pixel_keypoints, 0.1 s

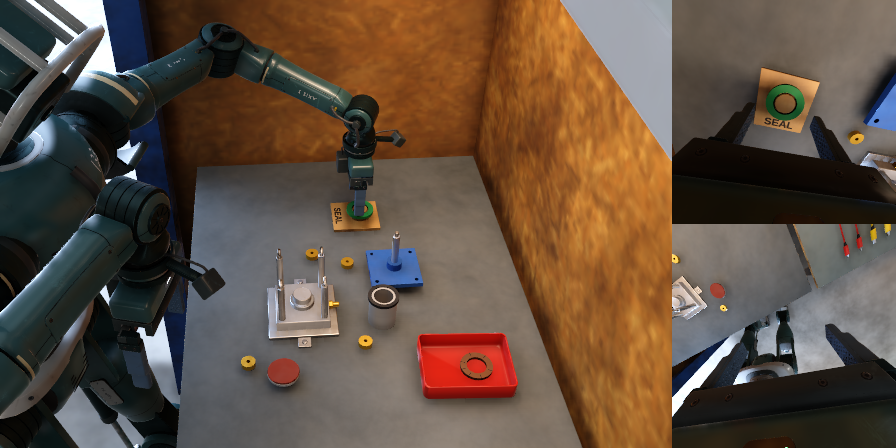R -217 142 957, -2 75 66, -17 65 -74, 110. L 44 -58 1658, -2 75 66, 10 66 -75, 78. Base. Camera 1105, 2 -75 -66

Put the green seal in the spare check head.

L525395504 B500500500
